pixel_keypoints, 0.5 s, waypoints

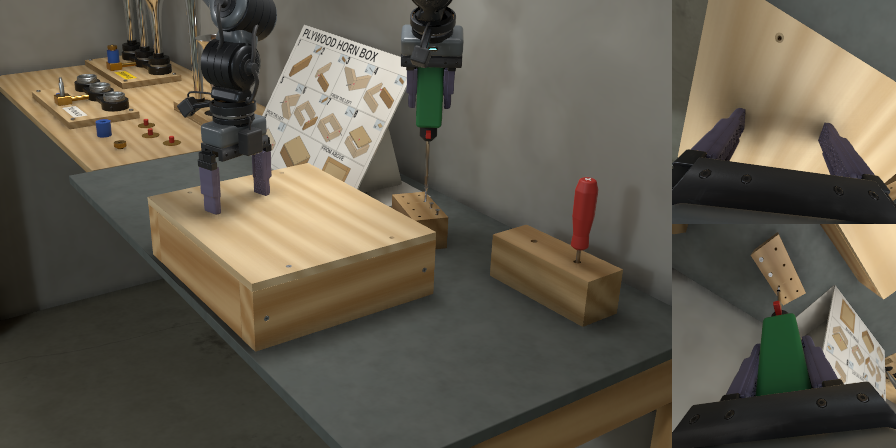R 154 -207 1425, 4 73 68, -99 -4 10, 46. L -154 -45 1362, 0 92 40, 66 -30 69, 94. Base. Camera 612, 0 -92 -40

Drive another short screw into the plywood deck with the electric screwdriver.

R596182490610281491576280490 L397352503427448502373478503 B500500500
